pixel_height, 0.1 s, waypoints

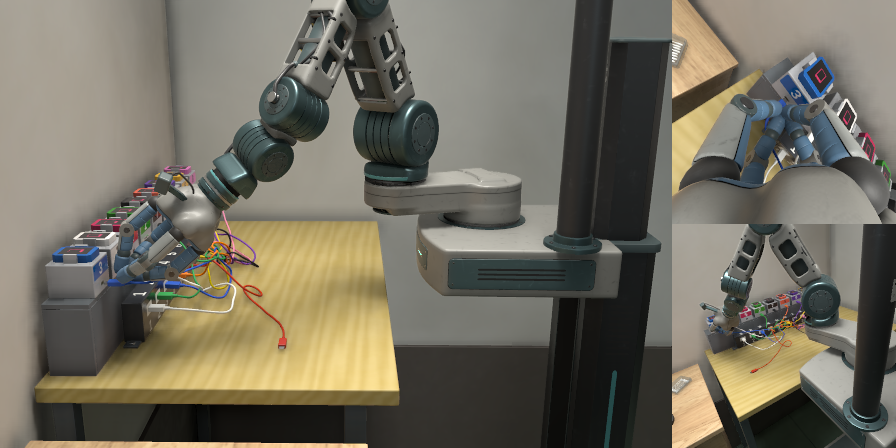R -303 341 972, -75 63 -17, -20 2 98, 8, tips 0 -17 157, 8 0 157, 0 11 158, -9 0 157. Base. Camera 479, 0 27 96, 100 0 0

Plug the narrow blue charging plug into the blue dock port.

R126268139500500500492t500512494i485500491m500482490r515500491 B500500500
